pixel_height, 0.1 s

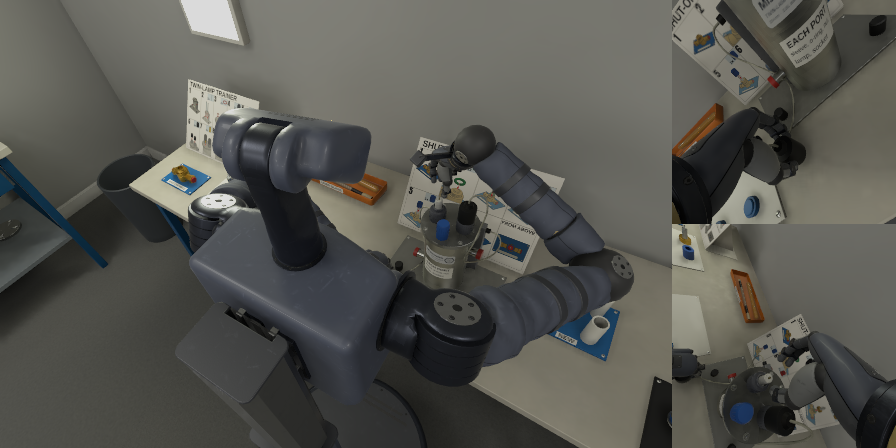R 174 671 689, 0 100 0, -13 0 99, 39, tips 15 20 124, 24 74 126, 6 74 125, -10 40 66, -21 39 59. L 12 1000 644, 0 100 0, -68 0 -73, 34, tips 15 -22 124, 23 -70 125, 6 -70 125, -10 -40 63, -21 -39 56. Base. Camera 1034, -9 75 66, 99 12 0

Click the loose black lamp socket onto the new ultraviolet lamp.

R440180377500501500501t500500500i500500500m500501500r500500500l501500499 L378277045500500500485t502476493i499513497m500512496r500500497l500500499 B500500500
